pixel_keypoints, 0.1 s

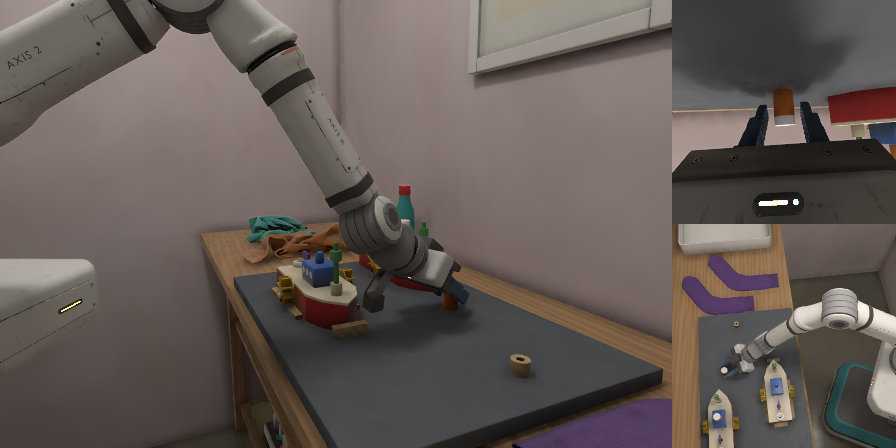R 191 114 721, 64 50 58, -61 -12 79, 39. Camera 290, -2 -99 -17

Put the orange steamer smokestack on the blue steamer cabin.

R574553503
